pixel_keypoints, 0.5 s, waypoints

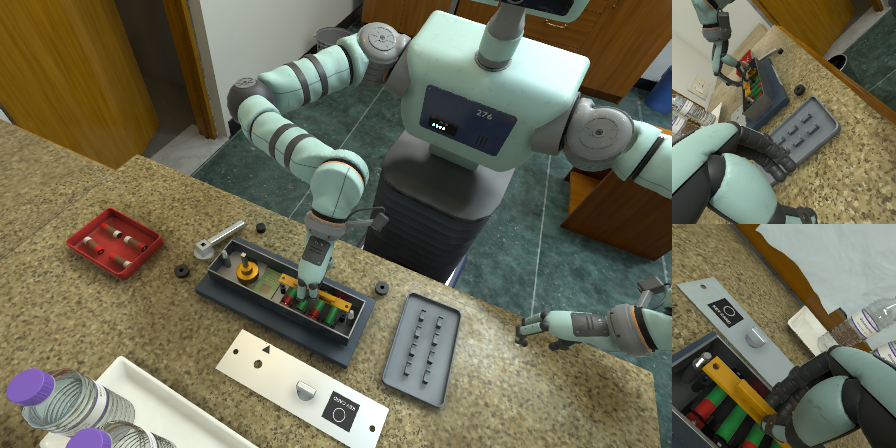R -38 114 614, -8 61 79, -43 70 -58, 3, tips 13 31 104, 20 46 105, 5 47 105. L 325 188 566, -8 62 78, 97 24 -9, 34, tips 13 -16 105, 20 -62 105, 5 -63 105. Base. Camera 646, 8 -61 -79

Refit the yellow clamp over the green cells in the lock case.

R480547521479596515474608519t502513496i499493498m500495498 L749625500t500500500i500499500m500501500 B500500500
